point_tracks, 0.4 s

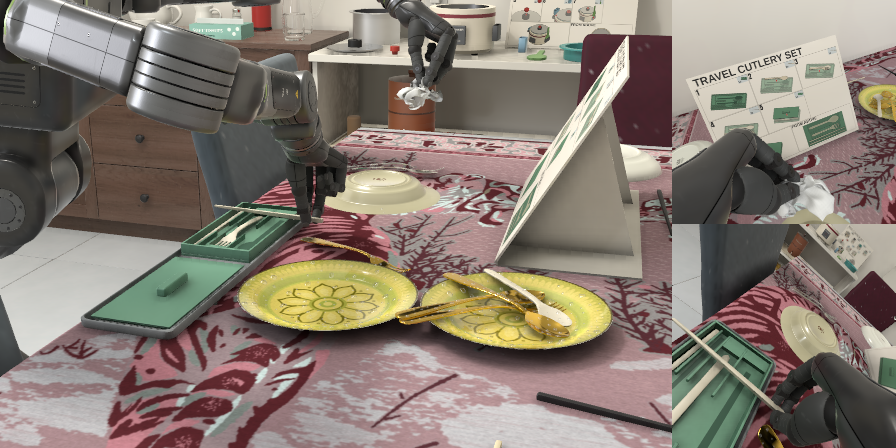R -41 -14 1338, 2 95 32, 33 -30 89, 1, tips 16 38 124, 23 56 125, 6 53 125, -10 40 59, -21 39 54. L 147 -234 1452, -13 99 -9, -94 -9 32, 0, tips 19 -41 125, 26 -52 126, 5 -44 124, -10 -43 56, -22 -42 51. Base. Camera 1197, -1 -95 -32
0: (305.5, 135.2, 1.300)
1: (305.2, 215.9, 1.328)
2: (310.3, 211.7, 1.347)
3: (0.016, 0.038, 0.124)
4: (0.023, 0.056, 0.125)
5: (0.006, 0.053, 0.125)
6: (-0.010, 0.040, 0.059)
7: (-0.021, 0.039, 0.054)
10: (434.5, 7.3, 1.463)
11: (419.7, 78.5, 1.455)
12: (431.7, 79.0, 1.449)
13: (0.019, -0.041, 0.125)
14: (0.026, -0.052, 0.126)
15: (0.005, -0.044, 0.124)
16: (-0.010, -0.043, 0.056)
17: (-0.022, -0.042, 0.051)
base: (0.000, 0.000, 0.000)

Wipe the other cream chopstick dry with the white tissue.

0: (311.8, 133.1, 1.321)
1: (305.9, 214.3, 1.329)
2: (310.7, 212.9, 1.347)
3: (0.017, 0.056, 0.118)
4: (0.022, 0.048, 0.122)
5: (0.006, 0.045, 0.121)
6: (-0.010, 0.041, 0.057)
7: (-0.021, 0.041, 0.051)
10: (434.4, 7.3, 1.463)
11: (419.6, 78.4, 1.455)
12: (431.7, 79.0, 1.449)
13: (0.016, -0.051, 0.122)
14: (0.022, -0.043, 0.123)
15: (0.005, -0.043, 0.123)
17: (-0.021, -0.041, 0.051)
